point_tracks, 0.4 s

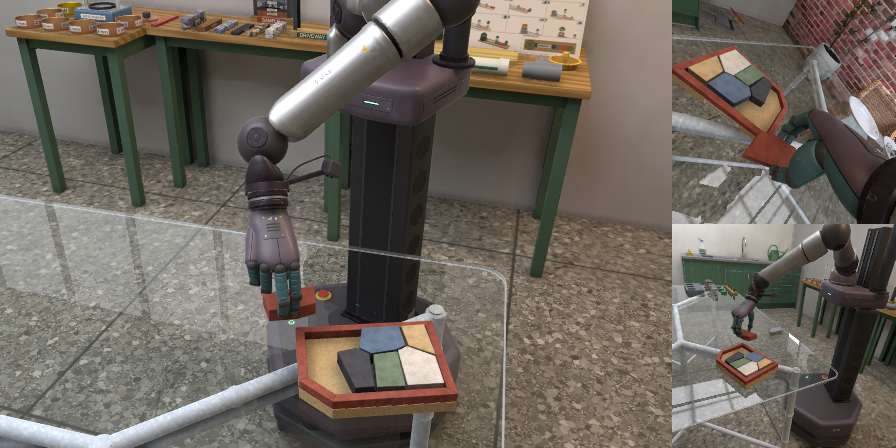R -77 112 947, -2 86 51, 19 51 -84, 41, tips 15 18 124, 23 74 125, 7 73 125, -10 43 56, -22 41 51. Base. Camera 659, 2 -86 -51
0: (282.5, 229.4, 0.886)
1: (281.9, 284.9, 0.973)
2: (286.9, 309.3, 0.922)
3: (0.015, 0.018, 0.124)
4: (0.023, 0.074, 0.125)
5: (0.007, 0.073, 0.125)
6: (-0.010, 0.043, 0.056)
7: (-0.022, 0.041, 0.051)
base: (0.000, 0.000, 0.000)

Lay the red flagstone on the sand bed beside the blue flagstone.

0: (325.5, 251.0, 0.844)
1: (324.8, 310.4, 0.925)
2: (323.7, 331.0, 0.885)
3: (0.016, 0.036, 0.121)
4: (0.023, 0.065, 0.123)
5: (0.006, 0.065, 0.123)
7: (-0.021, 0.041, 0.052)
